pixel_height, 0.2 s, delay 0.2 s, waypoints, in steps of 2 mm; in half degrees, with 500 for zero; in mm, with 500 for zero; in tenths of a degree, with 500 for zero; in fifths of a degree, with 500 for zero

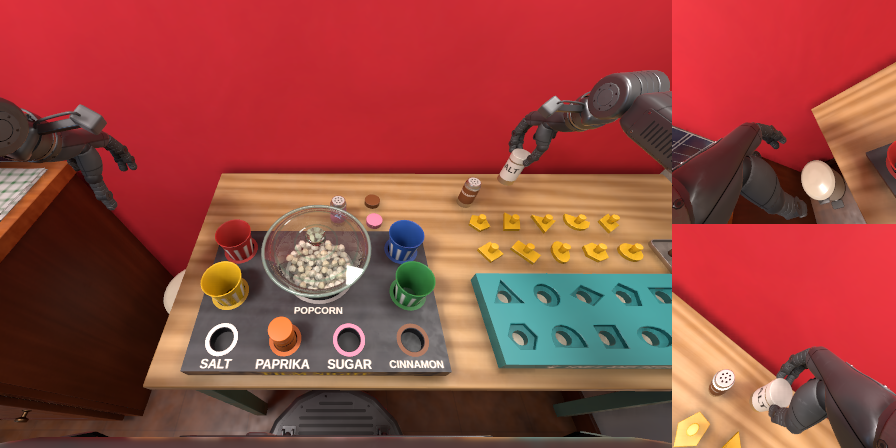R 440 425 546, 0 100 0, -9 0 100, 35, tips 15 21 124, 24 71 126, 6 71 125, -10 42 56, -22 42 51. L -399 363 384, 0 100 0, 17 0 -99, 86, tips 15 3 125, 24 -98 125, 6 -97 125, -10 -40 66, -21 -39 59. Base. Head 0 52. Camera 1472, 0 79 62, 100 0 0

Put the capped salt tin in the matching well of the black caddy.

R533123568500500500486t502526493i498486496m500488496r500501500l500500500 L118181554500500500499t500499500i500500500m500500500r500500500l500500500 B500500500 E500496
